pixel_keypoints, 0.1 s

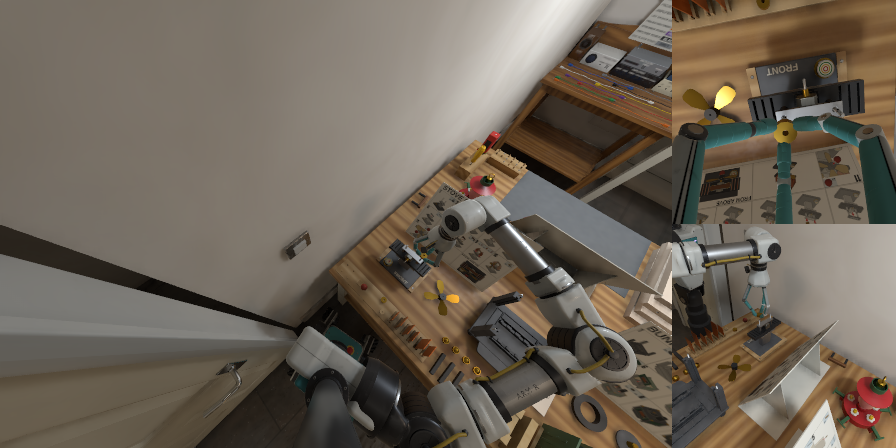R 336 120 851, 0 47 88, -5 -88 47, 18, tips 0 -15 198, 15 9 199, -13 8 198. Base. Camera 1023, -1 -47 -88

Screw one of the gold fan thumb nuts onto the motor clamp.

R599527507588550511586541503t500514495i479487491m519490492 B500500500
